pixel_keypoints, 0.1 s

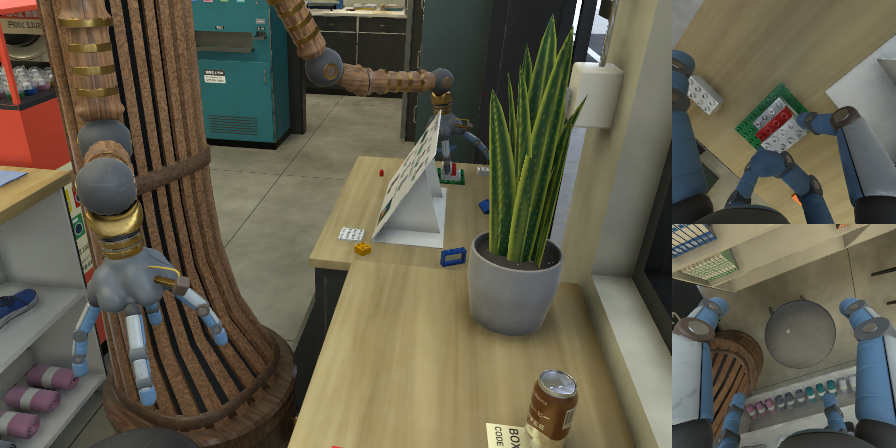R -298 205 900, 10 92 39, -97 18 -19, 195, tips 0 -110 179, 109 0 179, 0 109 179, -109 0 179. L 380 -205 1911, 16 90 41, -15 44 -89, 60, tips 0 38 179, 140 0 161, 1 -41 179, 26 0 113. Base. Camera 1487, 0 -89 -45

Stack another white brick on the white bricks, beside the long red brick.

R299591500383666500247710500 L607360500609415504609406497t500497499i500500500m500506498r500500500 B500500500
